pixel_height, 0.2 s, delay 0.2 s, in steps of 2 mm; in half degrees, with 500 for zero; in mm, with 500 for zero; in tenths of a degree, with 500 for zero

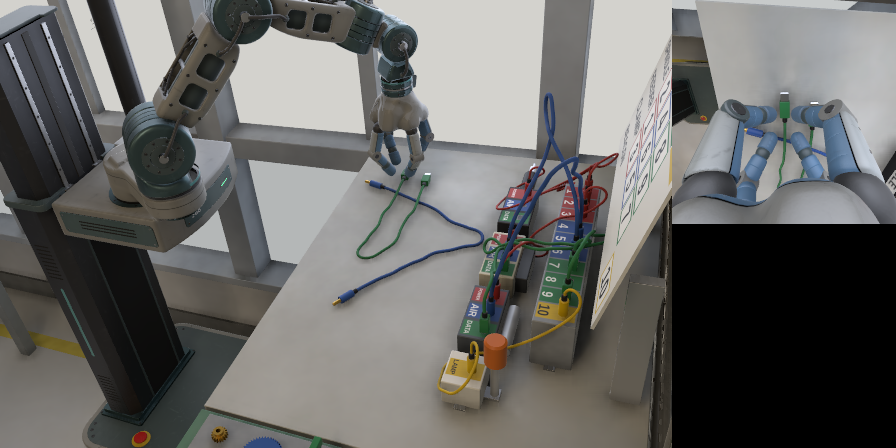R 46 731 1183, 0 100 0, 43 0 -90, 34, tips 0 -26 158, 26 0 158, 0 26 157, -26 0 158. Base. Camera 1634, -7 59 81, 99 12 0

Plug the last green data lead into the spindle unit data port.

R402164450481499506500t500500500i500500500m500500501r500500500
